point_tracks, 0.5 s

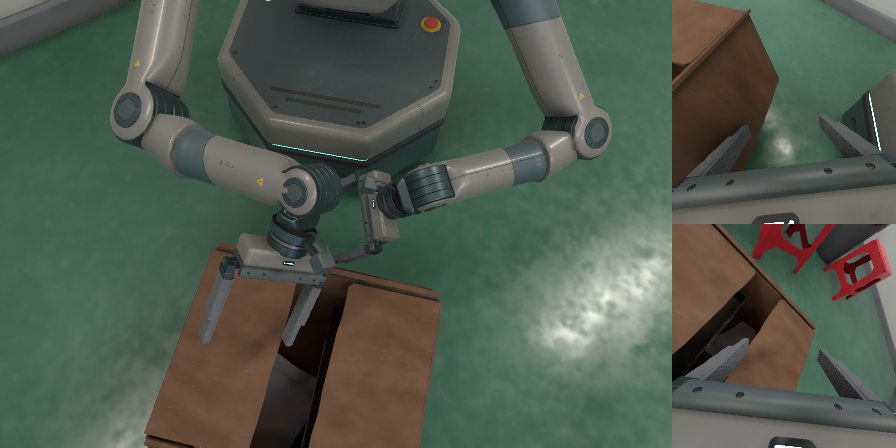R -135 172 854, -38 85 37, -83 -14 -53, 128. L -20 9 1122, -70 28 66, -12 -95 28, 128. Camera 1231, 1 -44 -90
0: (274.8, 270.6, 0.809)
1: (290.1, 335.1, 0.893)
2: (202.5, 331.5, 0.815)
10: (368.8, 209.9, 1.043)
11: (321.3, 193.4, 1.143)
12: (329.4, 262.6, 1.101)

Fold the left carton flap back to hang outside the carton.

0: (279.1, 276.9, 0.811)
1: (292.8, 339.4, 0.898)
2: (206.2, 336.3, 0.818)
10: (368.1, 212.3, 1.044)
11: (320.4, 196.4, 1.144)
12: (329.1, 265.4, 1.101)
